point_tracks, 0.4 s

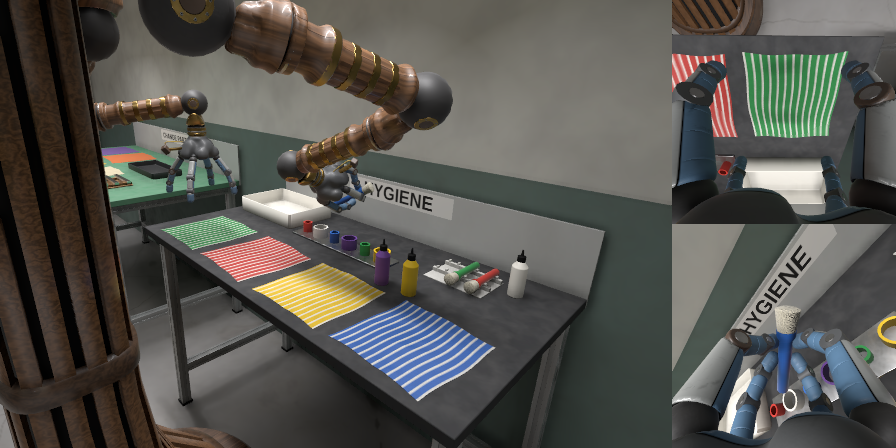R 58 -96 1301, 62 20 76, -38 92 7, 25, tips 0 -21 179, 24 4 178, 2 24 178, -21 -2 178. L -459 -120 1400, -2 94 33, -100 -3 0, 195, tips 0 110 179, 110 0 179, 0 -110 179, -110 0 179. Base. Camera 529, 2 -94 -33
0: (329.5, 182.4, 1.210)
1: (356.1, 186.3, 1.299)
2: (350.6, 199.4, 1.303)
3: (0.000, -0.021, 0.179)
4: (0.024, 0.004, 0.178)
5: (0.002, 0.024, 0.178)
6: (-0.021, -0.002, 0.178)
10: (197.8, 152.8, 1.361)
11: (169.4, 187.1, 1.401)
12: (232.3, 188.7, 1.400)
13: (0.000, 0.110, 0.179)
14: (0.110, 0.000, 0.179)
15: (0.000, -0.110, 0.179)
16: (-0.110, 0.000, 0.179)
base: (0.000, 0.000, 0.000)

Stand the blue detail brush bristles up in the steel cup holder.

0: (318.8, 187.8, 1.230)
1: (344.8, 188.4, 1.320)
2: (343.8, 197.6, 1.320)
3: (0.002, -0.009, 0.172)
4: (0.010, -0.008, 0.170)
5: (-0.008, 0.010, 0.171)
6: (-0.010, 0.008, 0.172)
10: (197.8, 152.8, 1.360)
11: (169.4, 187.1, 1.400)
12: (232.3, 188.7, 1.400)
